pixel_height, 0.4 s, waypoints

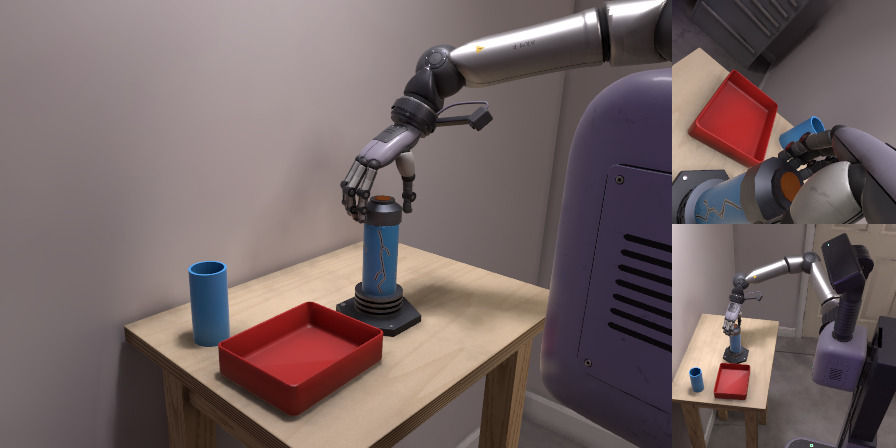R 68 218 732, 2 100 0, -87 2 -49, 63, tips 12 1 105, 17 77 106, 4 77 106, -10 77 102. Base. Camera 380, 0 31 95, 100 -1 0

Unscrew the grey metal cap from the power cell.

R380209162500600502499t500500500i500500500m500500500r500500500 B500500500
